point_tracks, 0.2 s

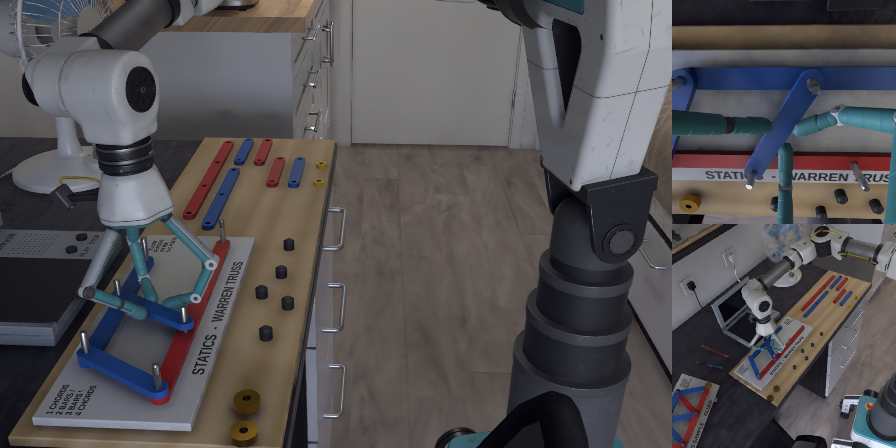R -215 122 875, 6 91 41, 55 -37 74, 21, tips 0 -20 167, 13 9 167, -13 9 166. Base. Camera 513, 0 -90 -44
0: (140.1, 234.4, 0.825)
1: (144.2, 332.3, 0.859)
2: (169.4, 316.0, 0.890)
3: (0.000, -0.020, 0.167)
4: (0.013, 0.009, 0.167)
5: (-0.013, 0.009, 0.166)
base: (0.000, 0.000, 0.000)

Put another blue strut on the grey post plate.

0: (140.9, 238.4, 0.828)
1: (149.4, 332.9, 0.868)
2: (165.5, 322.3, 0.887)
3: (0.000, -0.014, 0.164)
4: (0.012, 0.005, 0.165)
5: (-0.013, 0.005, 0.165)
